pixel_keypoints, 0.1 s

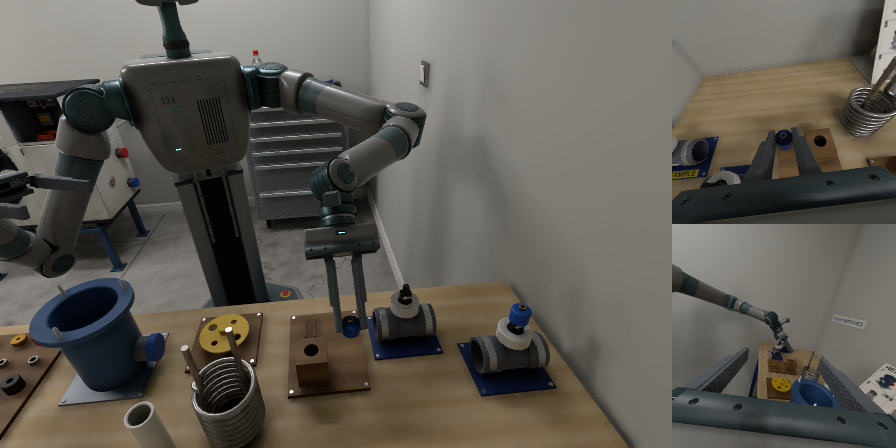R -521 -48 644, 99 10 -11, -14 41 -90, 128. L 25 167 580, 12 96 -26, -99 10 -7, 29. Base. Camera 568, -5 -85 -53

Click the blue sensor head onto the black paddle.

R164452500 L514502494517607496529604492 B500500500
